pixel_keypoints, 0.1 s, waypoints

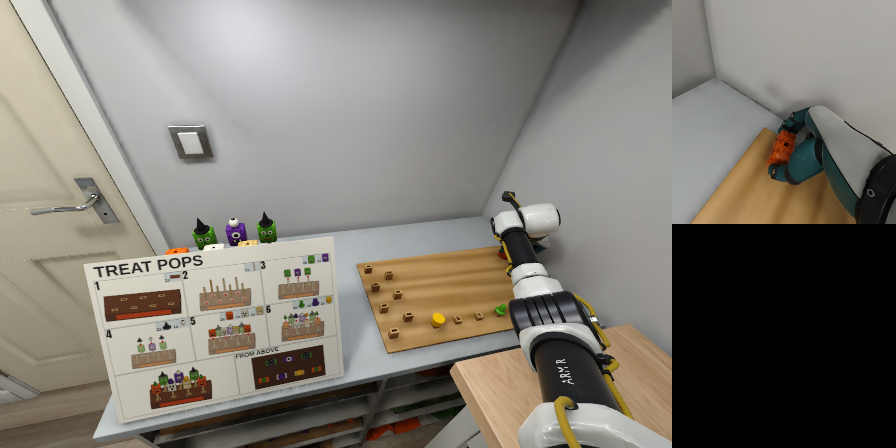R 567 75 801, -12 60 79, 94 -19 29, 48, tips 15 14 125, 24 78 126, 6 77 125, -10 40 66, -21 39 59. Base. Head -23 33. Camera 579, 3 -79 -61

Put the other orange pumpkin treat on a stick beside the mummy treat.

R701500500666535502679530498t500503500i500496500m500496500r500500500l499500500 B500499500
